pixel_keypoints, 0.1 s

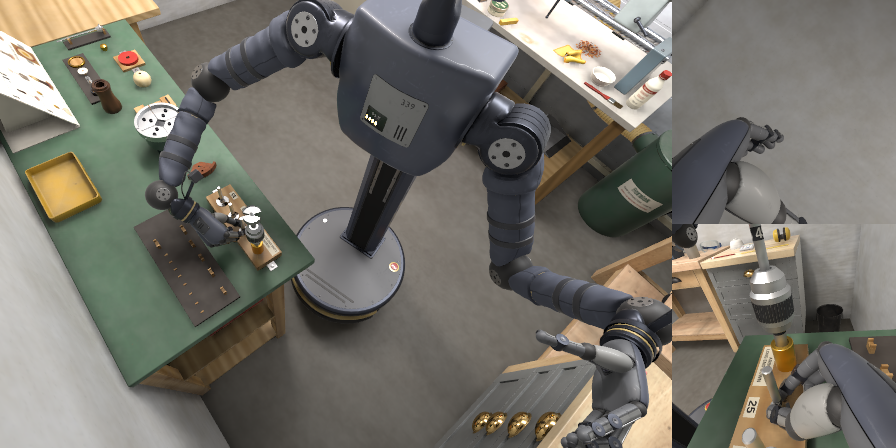R -260 15 1003, 54 6 84, 48 80 -36, 0, tips 18 35 125, 17 55 125, 6 45 63, -10 43 56, -22 42 51. L 280 196 446, -99 -11 -12, 0 -75 66, 96, tips 15 12 123, 21 -106 124, 4 -106 125, -13 -107 122, -28 -104 102. Base. Camera 962, 12 -46 -88

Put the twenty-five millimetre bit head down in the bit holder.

R370503504404502504406511504t499510497i501493497m500499501r500499500l501499501 L809744499706669499745817499 B500500500
